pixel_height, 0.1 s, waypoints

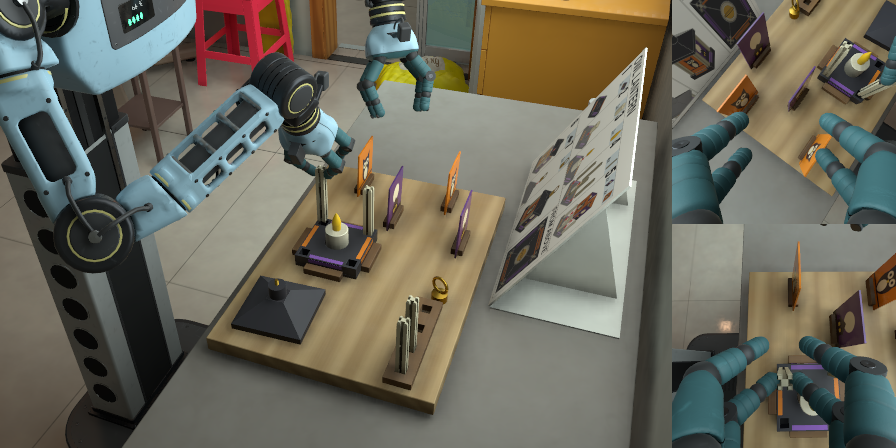R -38 634 961, 20 86 48, 93 -1 -37, 25, tips 19 -20 131, 19 21 131, -19 13 131, -19 -12 131. L 88 600 1070, 12 87 -48, -97 0 -24, 60, tips 19 38 131, 19 -38 131, -19 -38 131, -19 38 131. Base. Camera 798, -2 62 78, 100 3 0

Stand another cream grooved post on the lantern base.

R322169146500499501499t500500500i500500500m500485494r500515494 L398106197499500499501t500500500i500499500m500499500r500501500 B500500500
